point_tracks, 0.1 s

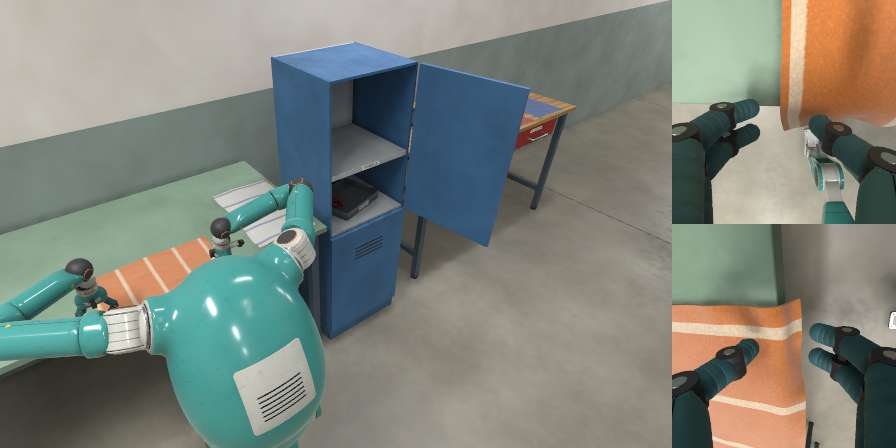R -427 167 1625, -17 65 74, 57 68 -46, 41, tips 0 -29 145, 12 29 146, -12 28 147. L -772 310 1414, -10 75 66, 81 -32 49, 40, tips 0 29 145, 12 -28 147, -12 -28 146. Base. Camera 1908, 0 -81 -58
0: (221.0, 247.9, 1.536)
1: (218.2, 261.4, 1.639)
2: (225.4, 273.2, 1.611)
3: (0.000, -0.029, 0.145)
4: (0.012, 0.029, 0.146)
5: (-0.012, 0.028, 0.147)
10: (89.2, 294.4, 1.335)
11: (109.1, 313.8, 1.428)
12: (89.3, 321.7, 1.399)
13: (0.000, 0.029, 0.145)
14: (0.012, -0.028, 0.147)
15: (-0.012, -0.028, 0.146)
base: (0.000, 0.000, 0.000)

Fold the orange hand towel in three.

0: (221.0, 248.2, 1.536)
1: (218.1, 261.8, 1.638)
2: (225.3, 273.4, 1.611)
3: (0.000, -0.030, 0.145)
4: (0.012, 0.028, 0.146)
10: (88.4, 294.5, 1.333)
11: (108.4, 313.9, 1.427)
12: (88.5, 321.9, 1.398)
15: (-0.012, -0.029, 0.147)
